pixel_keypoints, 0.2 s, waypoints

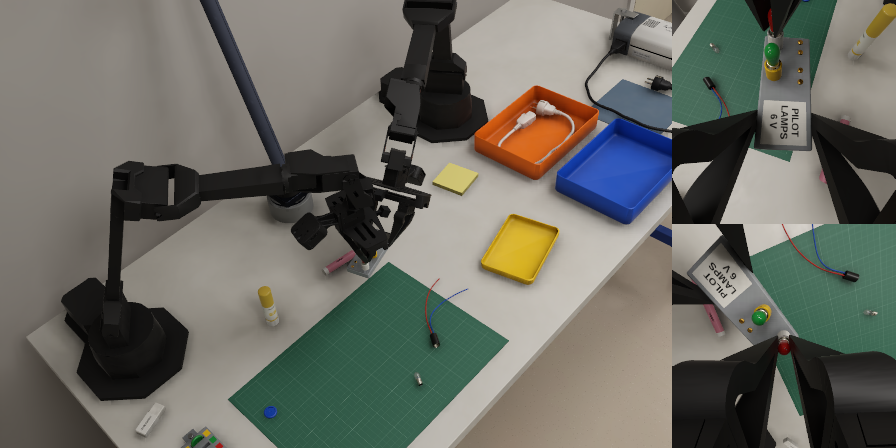R 50 59 1280, 15 70 69, 46 57 -68, 10. L 83 25 1350, -19 96 22, -86 -27 44, 45. Camera 1109, -11 -70 -71

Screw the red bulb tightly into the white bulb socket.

R518476500525542498529553502 L556427500530512498556525502
